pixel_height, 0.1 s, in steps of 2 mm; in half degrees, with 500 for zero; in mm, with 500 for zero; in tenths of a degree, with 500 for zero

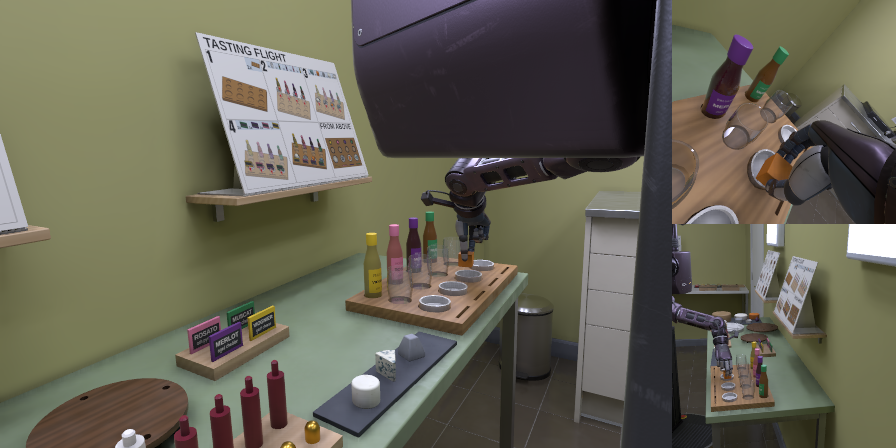R 275 241 913, -1 100 -1, 43 1 90, 24, tips 13 20 104, 20 57 105, 6 57 105, -8 35 47, -18 35 43. Base. Camera 1178, -1 18 98, 100 4 0

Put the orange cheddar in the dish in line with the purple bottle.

R467255463500516499485t501512497i499494498m500495498r500500500l500499501 B500500500
